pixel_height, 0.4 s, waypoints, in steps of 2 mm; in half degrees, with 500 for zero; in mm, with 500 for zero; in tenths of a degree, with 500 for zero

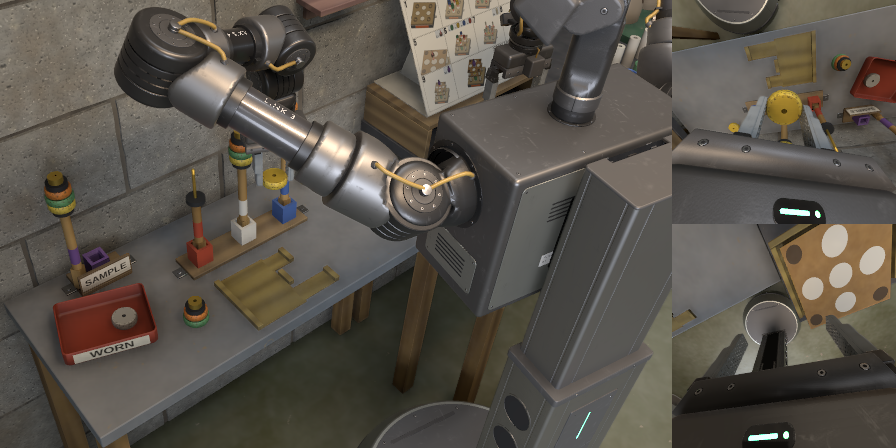R 399 805 1267, 0 100 0, 87 0 49, 110. L -60 853 1053, 0 100 1, -95 0 -32, 46. Base. Camera 1850, 4 68 74, 100 -6 0

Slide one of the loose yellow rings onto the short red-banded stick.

R510099523500500500500 L192155501499453500494 B500500500
